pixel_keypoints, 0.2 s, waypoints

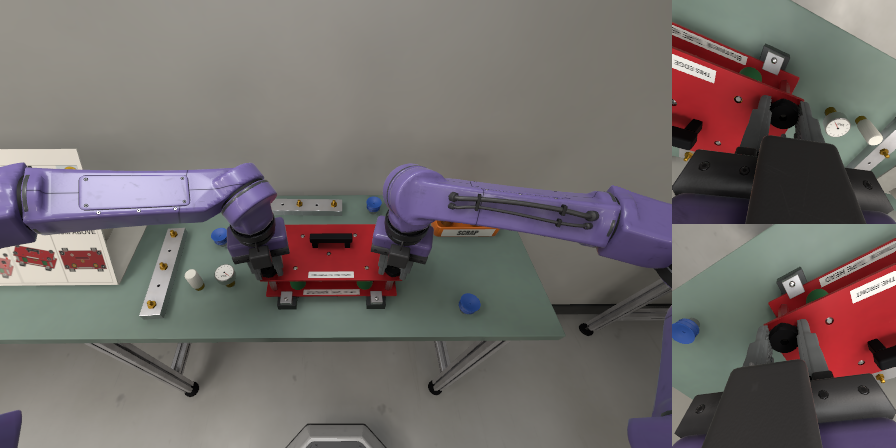R 112 87 605, 0 62 78, -96 -22 17, 31. L -132 88 604, 0 62 78, -97 18 -14, 30. Base. Head 0 52. Camera 636, 0 -62 -78

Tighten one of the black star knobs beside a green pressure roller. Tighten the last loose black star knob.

R568509503560569501552559504 L420511499427563509437569489 B500500500 E499500
